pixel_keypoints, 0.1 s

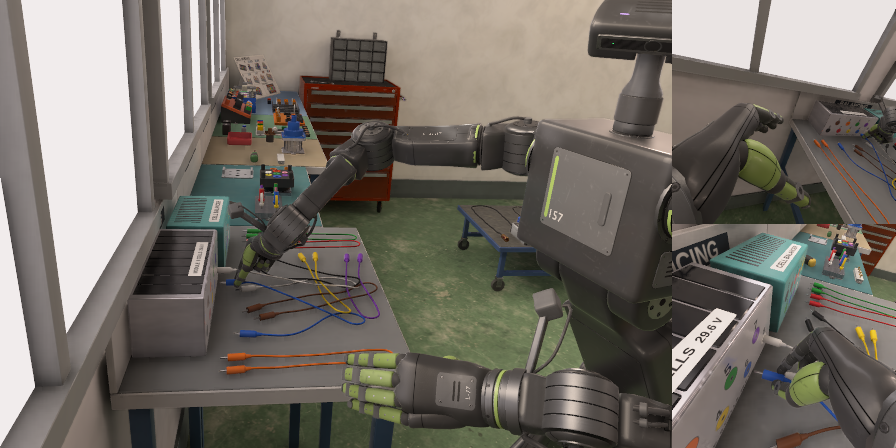R -212 119 1207, -50 82 27, -10 -36 93, 1, tips 15 34 125, 16 57 126, 7 44 64, -10 41 57, -22 41 51. L 74 181 684, -34 19 92, 93 20 30, 96, tips 15 12 123, 21 -106 124, 4 -106 125, -13 -107 122, -28 -104 102. Base. Camera 602, 6 -93 -36

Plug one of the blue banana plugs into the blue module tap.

R427515499401584502402579497t501509498i502492497m500501499r500500500l500500500 L608728498599726499515710498 B500500500
